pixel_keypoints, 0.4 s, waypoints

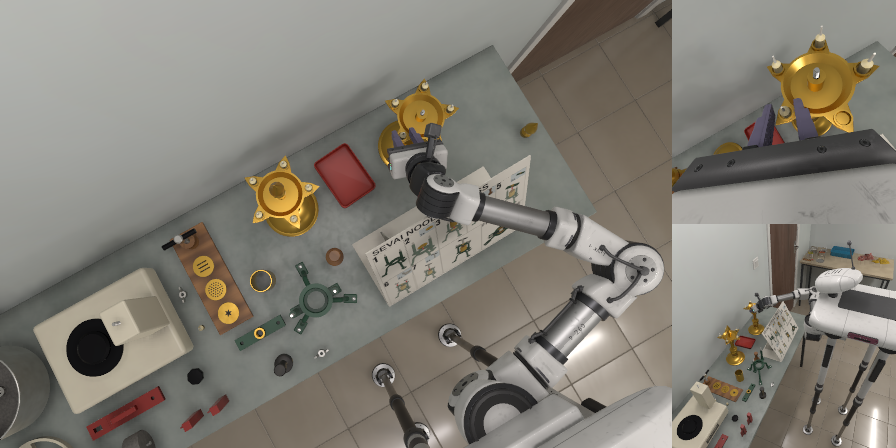R 147 -192 1025, -16 -64 75, 98 -19 6, 28. Base. Camera 2056, 0 -10 -99

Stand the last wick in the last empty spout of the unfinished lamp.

R628443346580409362604389364 B500500500
